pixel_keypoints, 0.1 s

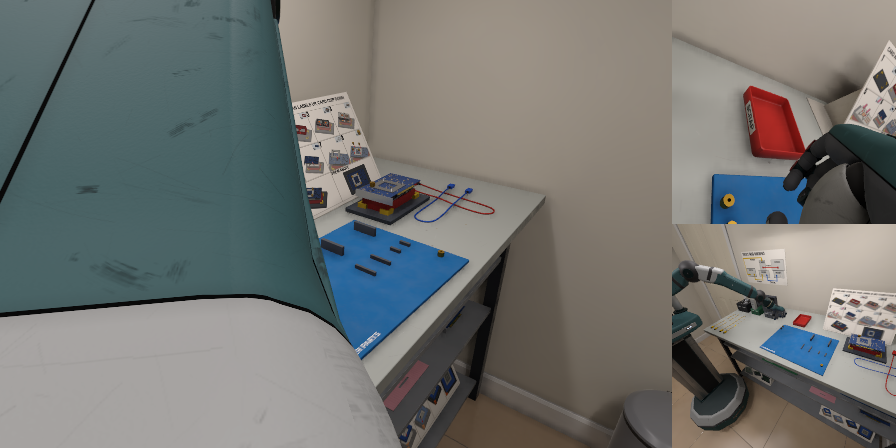R -172 62 742, -1 90 43, -18 -42 89, 13, tips 17 27 106, 17 67 108, 6 44 74. Base. Camera 478, 2 -90 -43

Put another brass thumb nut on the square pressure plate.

R392460504398565507398552501t500500500i500500500m500500501 B500500500
